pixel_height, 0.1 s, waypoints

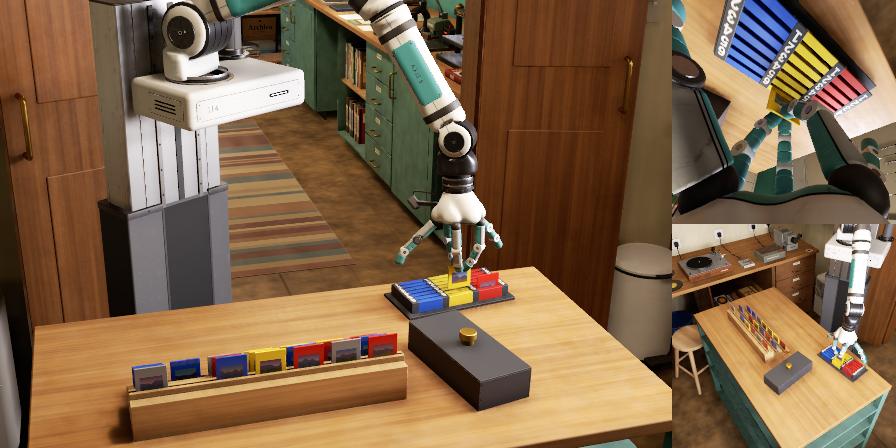R 246 767 1676, 5 99 -13, 100 -4 8, 148, tips 0 -119 127, 7 -2 145, 69 95 129, -6 9 147, -9 -3 146. Base. Camera 858, 0 38 93, 100 0 0

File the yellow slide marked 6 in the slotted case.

R458263091501500500496t500501501i494502496m500500500r502495498l506503496 B501500501
